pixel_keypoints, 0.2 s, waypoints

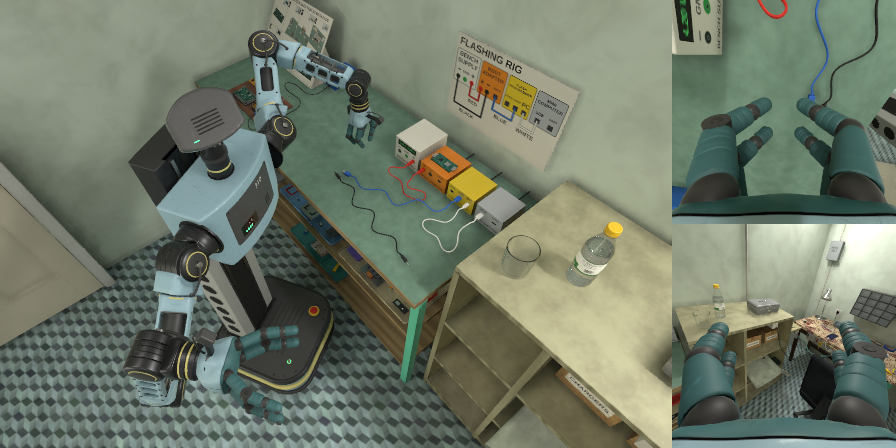R -85 237 689, 99 10 -7, -12 68 -73, 112, tips 19 -66 131, 19 66 131, -19 66 131, -19 -66 131. L 90 -294 1493, 10 62 78, -62 65 -44, 25, tips 19 21 131, 19 -21 131, -19 -21 131, -19 20 131. Base. Camera 1157, -7 -60 -80

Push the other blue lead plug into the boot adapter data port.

R373707499 L523330499520379497530366500t500499500i500500500m500500500r500500500 B491472500
